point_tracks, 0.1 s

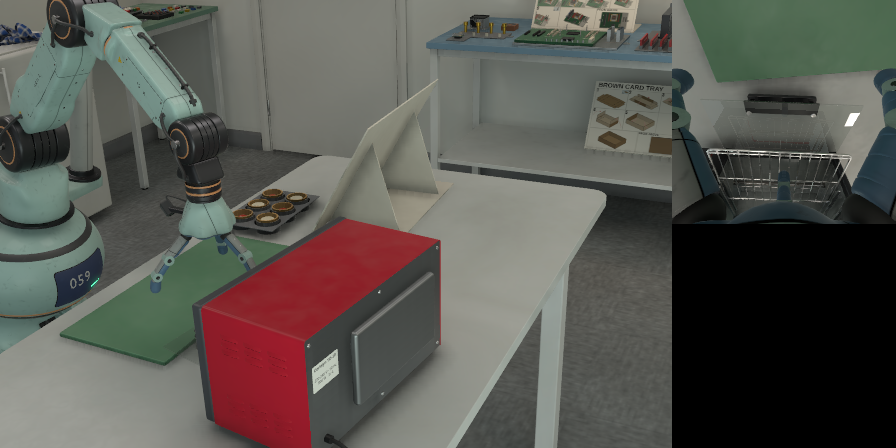R -211 93 1475, 4 92 38, 89 -21 41, 142, tips 0 -100 134, 87 50 134, -87 50 134. Base. Camera 1520, -5 -92 -40
0: (205.3, 212.6, 1.429)
1: (166.8, 288.5, 1.442)
2: (256.0, 266.2, 1.508)
3: (0.000, -0.100, 0.134)
4: (0.087, 0.050, 0.134)
5: (-0.087, 0.050, 0.134)
base: (0.000, 0.000, 0.000)

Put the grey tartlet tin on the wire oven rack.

0: (214.2, 201.1, 1.481)
1: (175.7, 274.9, 1.486)
2: (259.6, 254.5, 1.563)
3: (0.000, -0.101, 0.133)
4: (0.088, 0.051, 0.133)
5: (-0.088, 0.050, 0.134)
